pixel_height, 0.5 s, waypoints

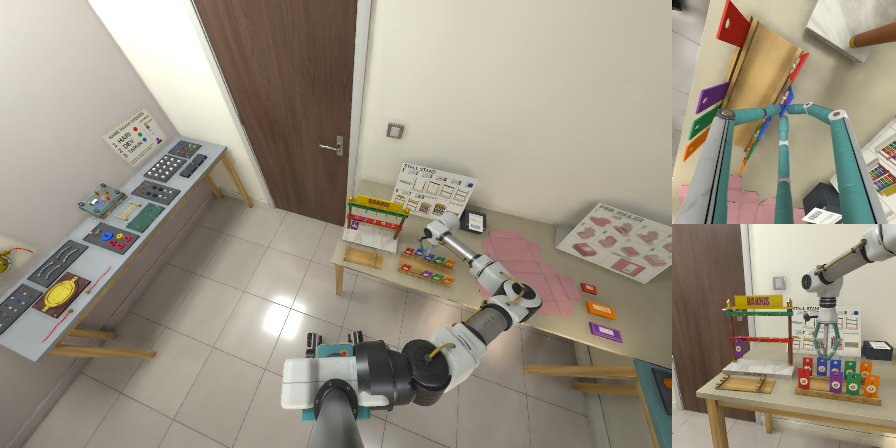R 468 1096 515, 1 100 4, 34 -4 94, 10, tips 0 -12 200, 10 6 200, -9 5 200. Base. Camera 1195, 0 85 53, 100 1 0

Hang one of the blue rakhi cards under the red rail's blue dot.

R423249099500501500490t500508498i490495497m510494497 B500500500
